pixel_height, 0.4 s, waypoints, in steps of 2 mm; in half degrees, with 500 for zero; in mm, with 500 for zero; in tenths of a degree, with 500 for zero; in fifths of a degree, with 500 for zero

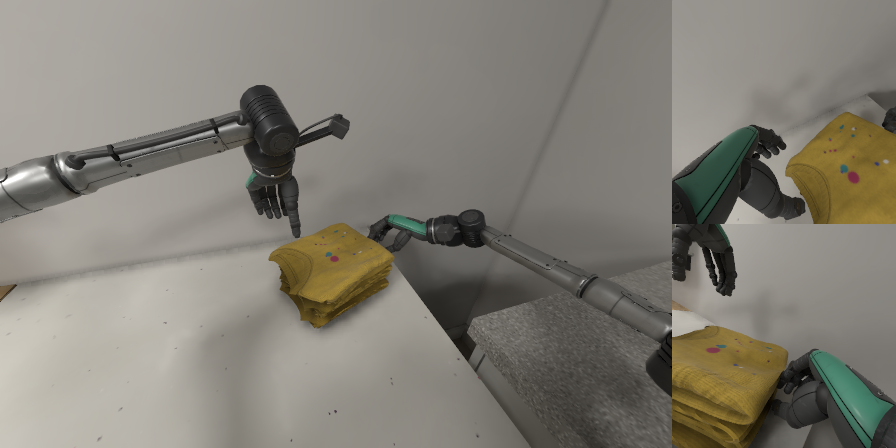R 100 389 505, -60 80 2, -55 -44 71, 15, tips 15 32 125, 21 62 126, 4 62 125, -13 63 122, -28 64 109. L -90 257 421, 11 99 -1, 44 -6 -90, 73, tips 15 -3 125, 21 -91 126, 4 -91 126, -12 -92 121, -28 -93 108. Base. Head -2 22. Camera 1270, 0 53 85, 100 -1 0

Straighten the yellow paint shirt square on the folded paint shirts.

R382242445501500499499t500499500i499500499m500499500r500500500l501500500 L290217506499497500498t500499500i500501500m500502500r499504500l500504501 B500500500
